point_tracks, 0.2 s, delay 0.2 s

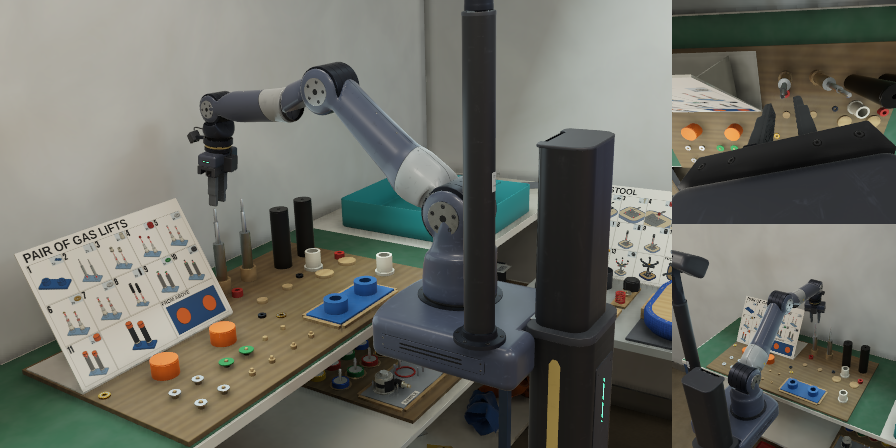R -286 -61 1877, -7 93 36, 36 -31 88, 28. Base. Camera 1589, -6 -95 -31
0: (217.1, 149.6, 1.833)
1: (211.4, 200.5, 1.855)
2: (221.3, 194.8, 1.898)
base: (0.000, 0.000, 0.000)

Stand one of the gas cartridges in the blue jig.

0: (216.7, 171.2, 1.851)
1: (211.1, 221.4, 1.873)
2: (220.9, 215.2, 1.916)
